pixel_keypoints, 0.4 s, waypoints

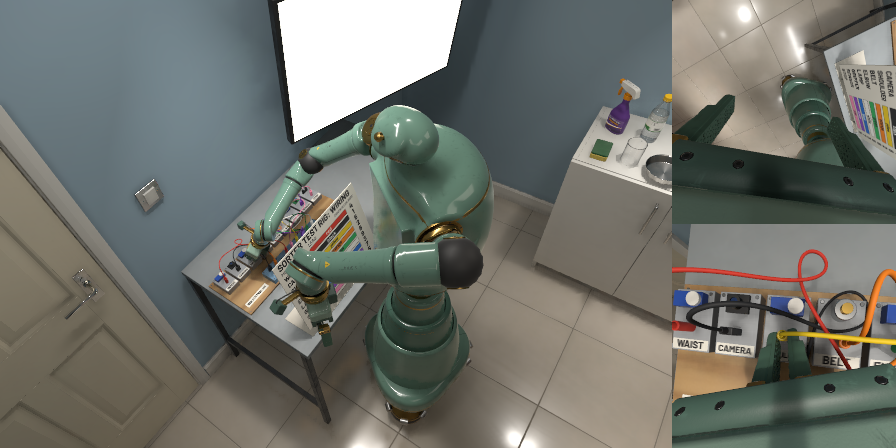R -323 118 1805, -39 45 80, 32 -75 58, 10. L -35 221 1109, 10 63 77, -27 -73 63, 110. Base. Camera 1487, -10 -63 -77

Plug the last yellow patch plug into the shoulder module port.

R422525500412553496417536503 L476600500477606500490677500 B500500500
